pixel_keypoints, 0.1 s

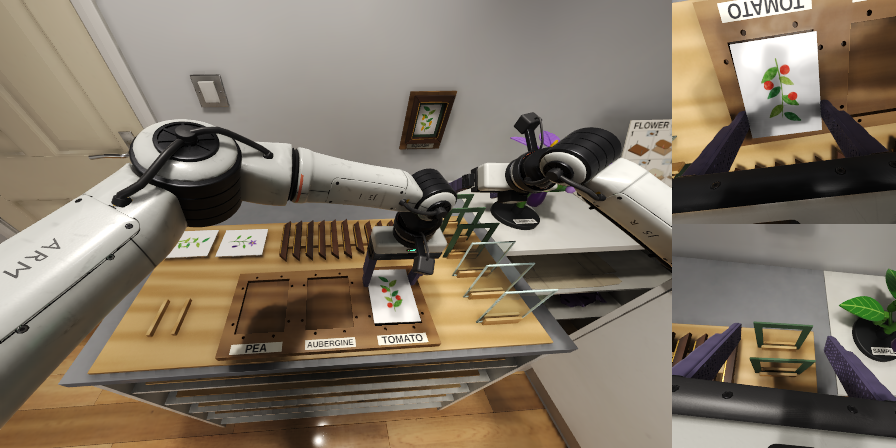R 338 -79 568, 2 5 100, 100 2 -2, 116. L 125 130 527, -5 67 74, -100 1 -8, 99. Base. Head 3 43. Camera 501, 0 -73 -68

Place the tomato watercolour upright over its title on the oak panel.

R666435500 L566538505528584504574582503 B500500500
